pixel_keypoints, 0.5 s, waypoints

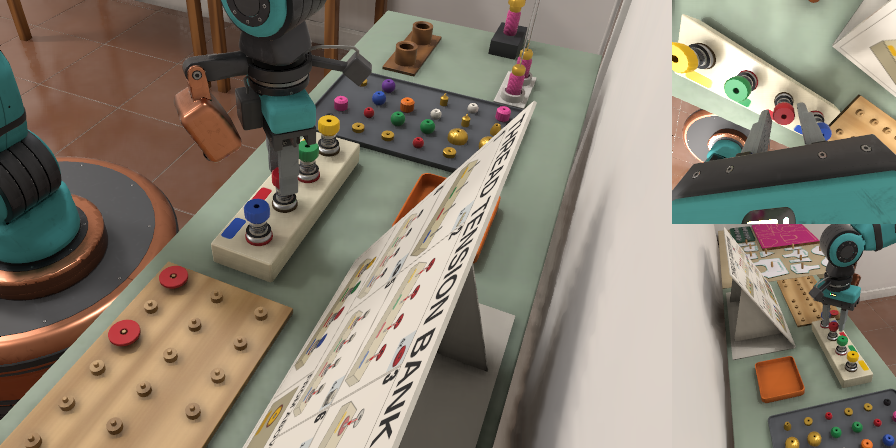R -63 -61 729, -2 74 68, 34 64 -69, 37. Camera 536, 2 -73 -68

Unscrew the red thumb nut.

R442288500440408493453438509
